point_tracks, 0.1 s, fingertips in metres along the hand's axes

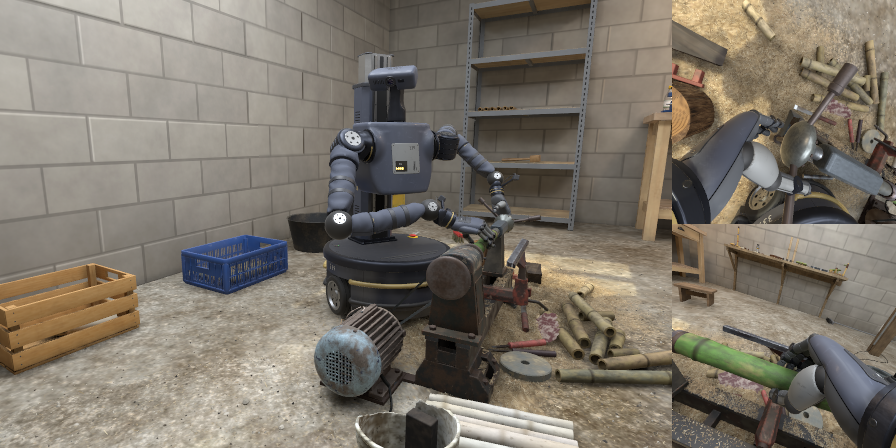R 502 66 1430, 52 78 36, 79 -28 -54, 32, tips 15 20 124, 22 67 125, 5 66 125, -11 65 122, -28 87 110. L 716 -14 1835, -49 62 -61, -64 -73 -24, 96, tips 23 7 123, 21 -105 125, 4 -105 125, -13 -106 122, -28 -102 103. Base. Camera 679, 0 -98 -19
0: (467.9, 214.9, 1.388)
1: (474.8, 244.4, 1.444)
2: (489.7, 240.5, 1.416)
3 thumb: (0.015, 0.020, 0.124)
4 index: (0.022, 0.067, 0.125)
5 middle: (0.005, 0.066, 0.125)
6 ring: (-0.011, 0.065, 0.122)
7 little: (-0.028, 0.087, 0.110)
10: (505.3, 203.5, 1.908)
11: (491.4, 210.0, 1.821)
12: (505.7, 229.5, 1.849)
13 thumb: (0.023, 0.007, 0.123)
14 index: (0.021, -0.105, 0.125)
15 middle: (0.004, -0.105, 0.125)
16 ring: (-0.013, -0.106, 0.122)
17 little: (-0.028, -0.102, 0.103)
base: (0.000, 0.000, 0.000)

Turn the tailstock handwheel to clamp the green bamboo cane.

0: (467.8, 214.6, 1.387)
1: (476.9, 243.6, 1.440)
2: (487.5, 240.8, 1.420)
3 thumb: (0.021, 0.063, 0.107)
4 index: (0.020, 0.045, 0.117)
5 middle: (0.005, 0.052, 0.120)
6 ring: (-0.011, 0.058, 0.119)
10: (497.3, 210.4, 1.931)
11: (483.0, 217.1, 1.845)
12: (497.4, 236.3, 1.872)
13 thumb: (0.019, 0.009, 0.123)
17 little: (-0.028, -0.104, 0.103)
